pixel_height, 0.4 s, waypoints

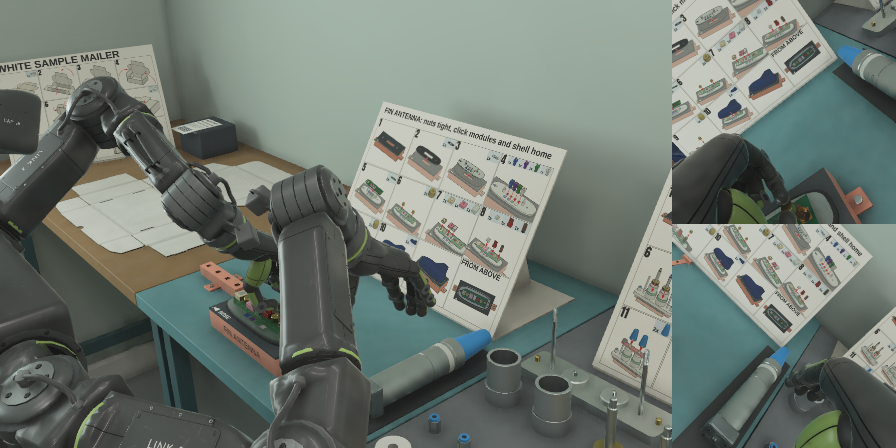R 16 489 825, 0 100 1, 69 -1 73, 96, tips 15 -12 123, 21 106 124, 4 106 125, -13 107 122, -28 104 102. L -112 560 1001, 2 100 0, -80 1 -60, 2, tips 18 -31 106, 20 -52 106, 7 -44 74, -10 -40 66, -21 -39 59. Base. Camera 641, -2 40 92, 100 6 0

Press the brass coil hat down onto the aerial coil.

R372322153t500500500 L280312074500501501498t500494498i500501500m500500496r500500496l500500498 B500500500
